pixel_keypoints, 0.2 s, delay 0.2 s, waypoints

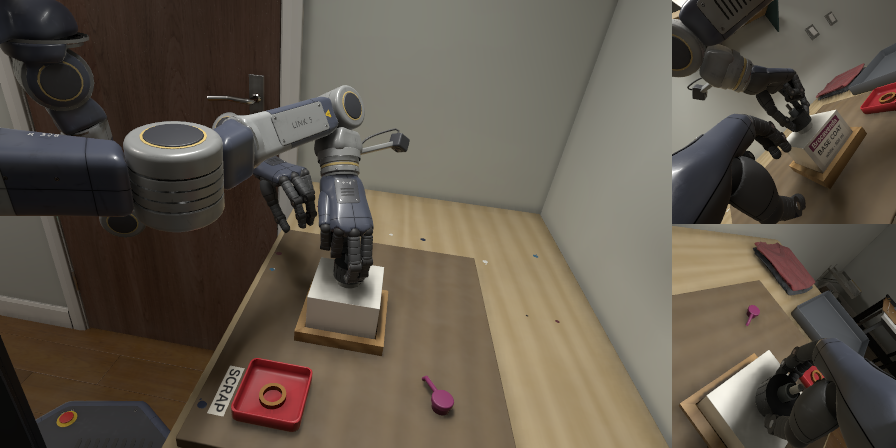R 22 63 668, -8 87 49, 21 50 -84, 41, tips 15 19 124, 24 75 125, 6 74 125, -10 43 56, -22 42 51. L -76 -3 779, 34 94 7, -62 17 77, 51, tips 14 -14 124, 24 -79 125, 6 -79 125, -10 -40 66, -21 -39 59. Base. Camera 514, 8 -87 -49

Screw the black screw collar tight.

R521456499507542501520577497t500499500i500502500m500502500r500500500l501499500 L436404498447501502470491496t500500500i500500500m499500501r500500500l500500500 B500500500
